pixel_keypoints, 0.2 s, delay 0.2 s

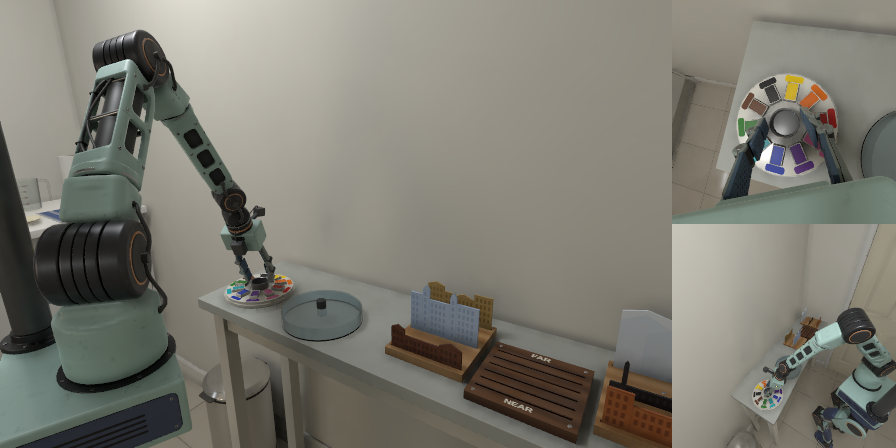R -218 141 1146, 13 74 65, 98 1 -21, 58. Base. Camera 504, -4 -96 -28

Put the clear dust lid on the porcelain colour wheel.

R425519447423564453449567452 B500500500
